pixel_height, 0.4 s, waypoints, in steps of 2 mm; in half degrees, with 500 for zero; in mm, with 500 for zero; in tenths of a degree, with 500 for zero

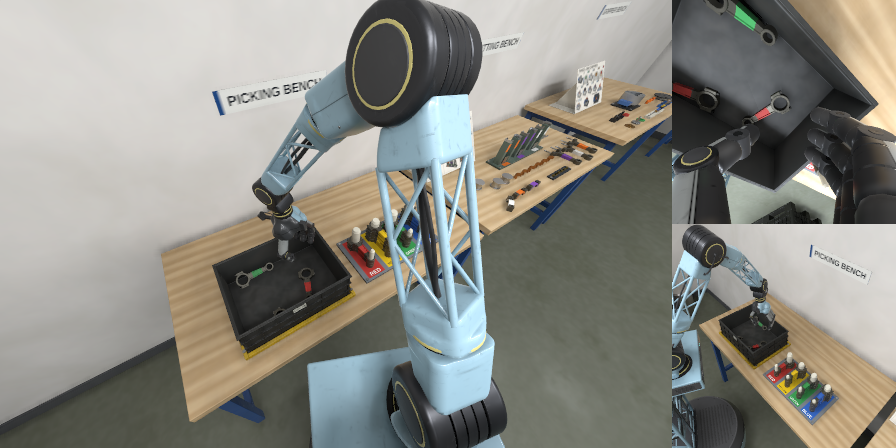R -137 695 534, 11 99 4, 38 -8 92, 65, tips 0 -45 176, 30 43 178, 0 43 178, -30 43 178. Base. Camera 1669, 0 73 68, 100 0 0

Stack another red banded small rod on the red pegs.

R300252484502580509500t500500500i500501500m500501500r500501500 B500500500
